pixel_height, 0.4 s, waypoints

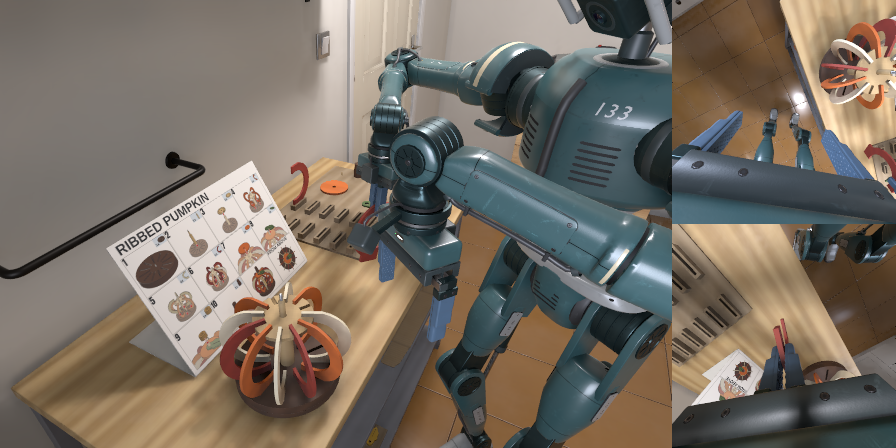R 88 513 853, -8 99 -9, 63 -2 -78, 6. L 93 393 424, 0 100 0, -41 0 91, 110. Base. Camera 719, 0 54 84, 100 1 0

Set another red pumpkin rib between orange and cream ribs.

R371220211507423506494 L408298327 B500500500
